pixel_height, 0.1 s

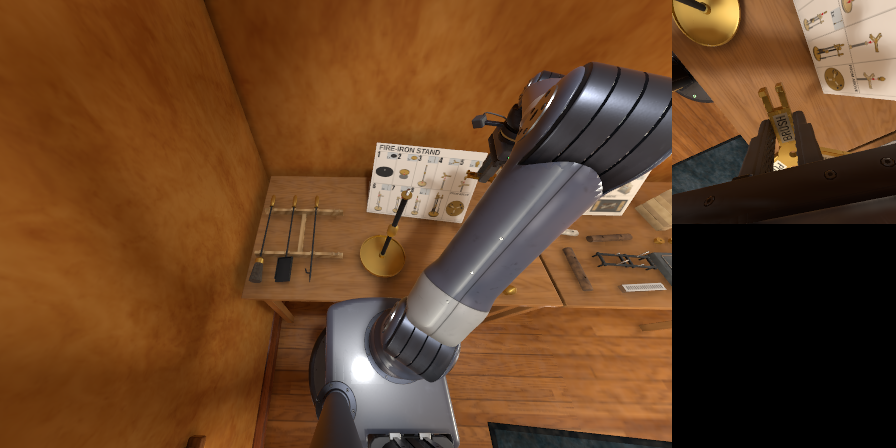R 421 462 464, 0 100 0, 25 0 97, 21. Base. Head 0 57. Camera 835, 0 84 54, 100 0 0

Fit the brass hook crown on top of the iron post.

R482173374500500500479 B500551500
